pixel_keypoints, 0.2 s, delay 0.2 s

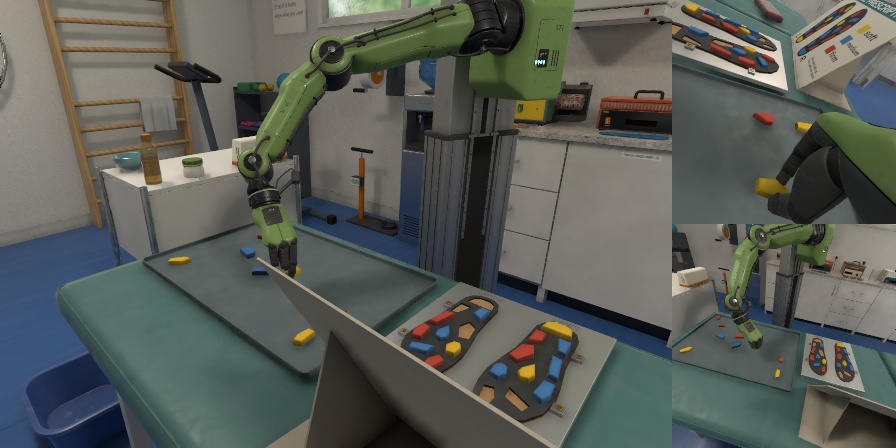R -97 94 844, 8 90 43, 37 37 -85, 4, tips 15 33 124, 16 59 126, 7 45 63, -10 43 56. Base. Camera 452, -2 -93 -36

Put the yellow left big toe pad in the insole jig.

R445490494452565492454572498t502512497i501488496m500499501r500499501 B545504593
